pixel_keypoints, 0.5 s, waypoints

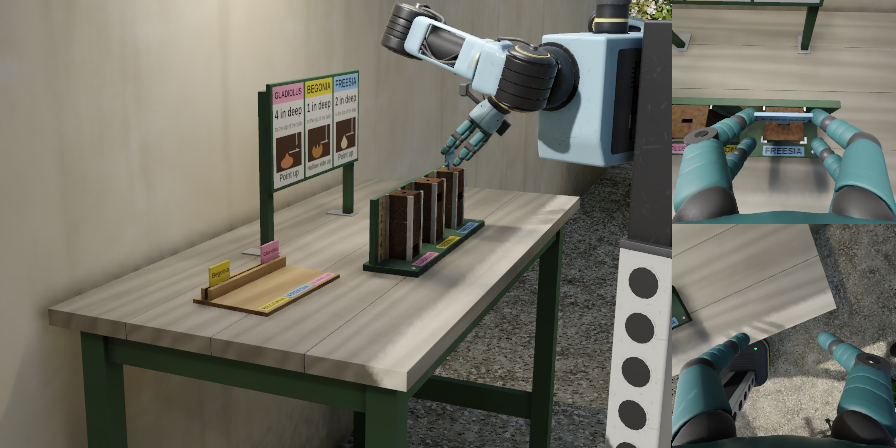R 576 -265 2203, -18 90 41, 73 -15 66, 70, tips 19 -43 131, 19 43 131, -19 92 115, -19 -92 115. L 265 -156 1998, -57 70 43, 41 -21 89, 53, tips 18 34 131, 19 -35 131, -19 -40 131, -19 40 131. Base. Camera 498, 0 -97 -24

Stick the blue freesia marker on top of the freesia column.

R751263500727337501746332499t500500500i500501500m500500500r500501500 L655334500623392497616398504t500493499i500510499m500501500r500500500 B500500500
